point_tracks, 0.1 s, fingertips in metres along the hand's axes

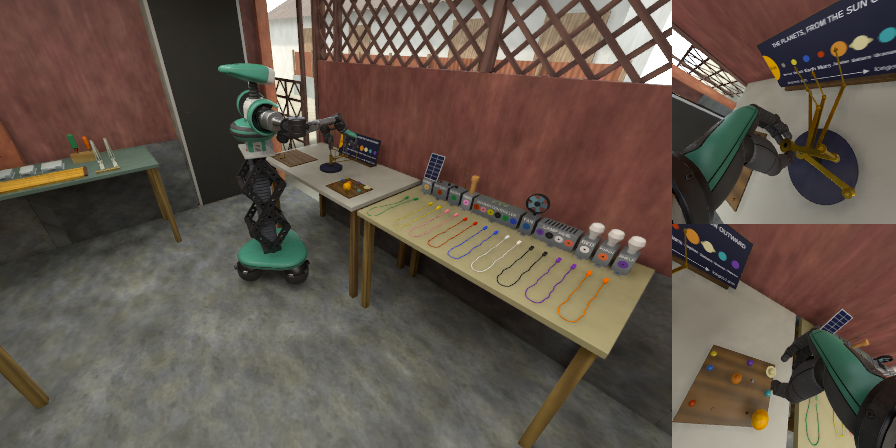R 87 -473 1881, 1 85 52, 91 -23 36, 20, tips 15 22 125, 15 72 125, 6 43 74, -10 40 66, -21 39 60. L -40 -573 2236, 5 82 57, -17 57 -81, 15, tips 14 -32 124, 23 -62 125, 6 -62 125, -10 -43 56, -22 -42 51. Base. Camera 1659, -1 -85 -53
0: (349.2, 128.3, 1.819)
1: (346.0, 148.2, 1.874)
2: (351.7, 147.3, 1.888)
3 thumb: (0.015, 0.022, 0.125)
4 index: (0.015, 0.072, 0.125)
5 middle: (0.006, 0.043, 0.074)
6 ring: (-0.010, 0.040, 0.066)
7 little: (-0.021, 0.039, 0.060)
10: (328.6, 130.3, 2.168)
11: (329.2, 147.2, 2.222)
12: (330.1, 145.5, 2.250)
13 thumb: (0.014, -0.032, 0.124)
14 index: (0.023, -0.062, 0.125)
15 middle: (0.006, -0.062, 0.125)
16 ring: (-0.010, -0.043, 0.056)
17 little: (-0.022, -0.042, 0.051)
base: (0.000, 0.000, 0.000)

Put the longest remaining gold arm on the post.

0: (349.2, 128.3, 1.819)
1: (346.0, 148.1, 1.874)
2: (351.7, 147.3, 1.889)
3 thumb: (0.015, 0.023, 0.125)
4 index: (0.015, 0.072, 0.126)
5 middle: (0.006, 0.043, 0.075)
6 ring: (-0.010, 0.041, 0.065)
7 little: (-0.021, 0.039, 0.059)
10: (328.6, 130.9, 2.171)
11: (329.4, 147.4, 2.231)
12: (329.9, 146.4, 2.247)
13 thumb: (0.016, -0.050, 0.118)
14 index: (0.022, -0.053, 0.122)
15 middle: (0.006, -0.054, 0.121)
16 ring: (-0.010, -0.043, 0.055)
17 little: (-0.021, -0.041, 0.051)
